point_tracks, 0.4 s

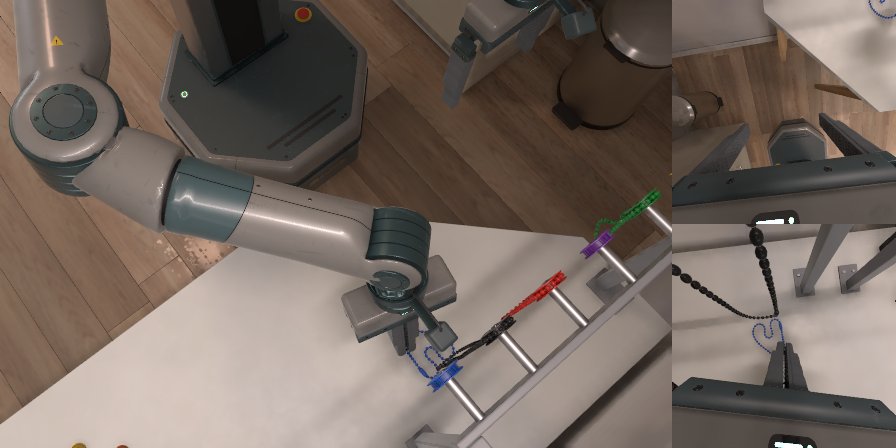R 94 164 837, 13 54 83, -92 38 -10, 4. L 208 -212 828, 1 31 95, -78 60 -19, 128. Camera 889, -1 -32 -95
0: (399.0, 304.9, 0.737)
1: (410.5, 338.4, 0.839)
2: (395.0, 345.1, 0.836)
10: (511.0, 11.0, 0.714)
11: (447.0, 97.9, 0.814)
12: (526.2, 38.6, 0.843)

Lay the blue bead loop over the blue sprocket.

0: (406.7, 261.4, 0.653)
1: (422.1, 310.8, 0.748)
2: (400.9, 313.2, 0.751)
10: (511.1, 10.8, 0.715)
11: (447.2, 97.8, 0.814)
12: (526.3, 38.6, 0.843)
